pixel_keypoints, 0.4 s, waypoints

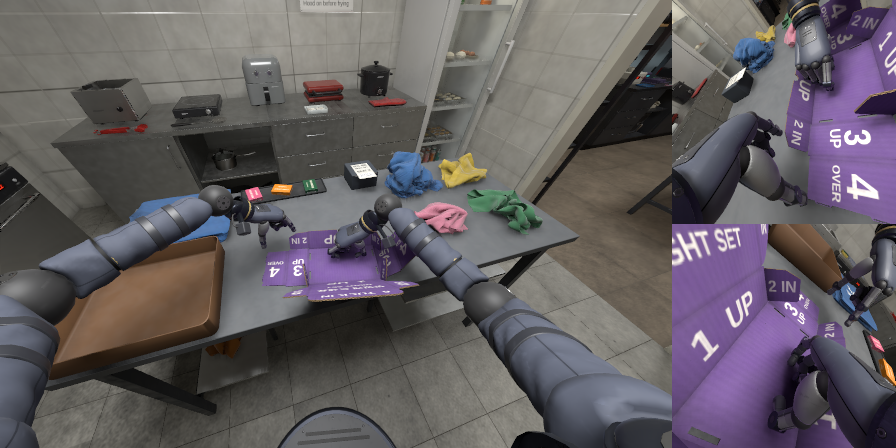R 37 109 723, 0 71 71, -100 6 -6, 29, tips 16 17 107, 16 78 107, 6 44 74, -10 40 66, -21 39 60. L -177 39 697, 6 69 73, -80 47 -38, 61, tips 15 5 125, 15 -98 126, 6 -44 74, -10 -40 66, -21 -39 59. Base. Camera 1419, 0 -72 -69

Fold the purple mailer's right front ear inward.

R513520533520556527503557526t497493501i499506504m500500499r499500500l500500500 L433495529431545522455523528t501499500i500499500m500500499l500500500 B500500500
